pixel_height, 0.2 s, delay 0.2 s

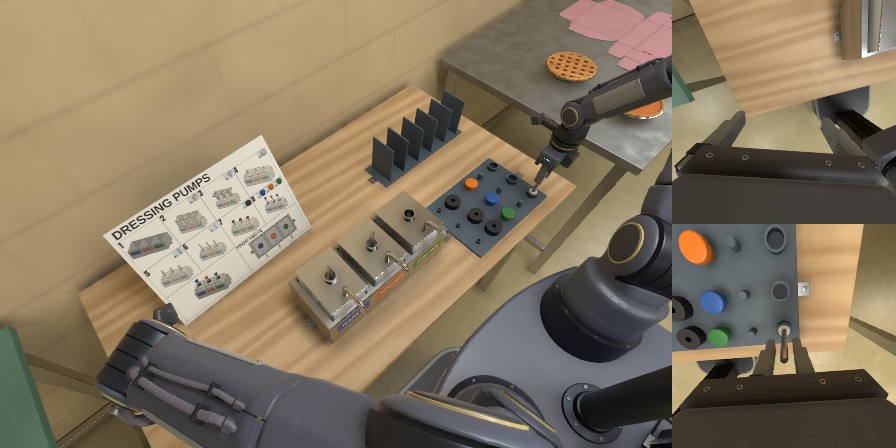R 538 823 687, 0 100 0, 76 0 65, 24. L -206 602 90, 0 100 0, 94 0 34, 110. Base. Camera 906, -4 83 55, 100 5 0

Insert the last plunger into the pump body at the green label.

R542175083500500500478 L216398304 B500500500
